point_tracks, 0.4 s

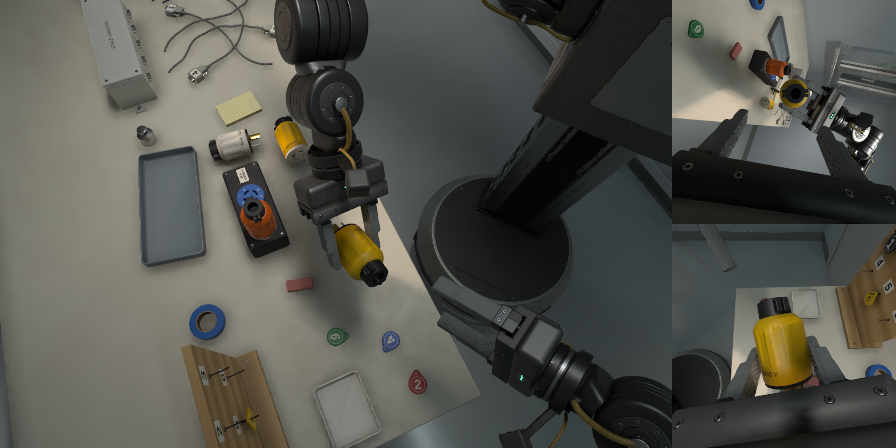R 25 37 561, 19 87 46, -85 38 -36, 54. L 137 102 492, -71 -41 57, -25 -60 -76, 86. Camera 754, -1 -38 -93
0: (336.9, 170.0, 0.505)
1: (374.7, 239.0, 0.574)
2: (330.3, 260.3, 0.548)
10: (544.9, 366.1, 0.423)
11: (444.2, 285.1, 0.452)
12: (448.0, 323.8, 0.532)

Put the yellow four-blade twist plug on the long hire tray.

0: (277.3, 134.9, 0.512)
1: (311.0, 209.4, 0.585)
2: (268.3, 220.9, 0.566)
10: (554.1, 371.8, 0.418)
11: (452.0, 288.9, 0.447)
12: (454.6, 327.4, 0.526)
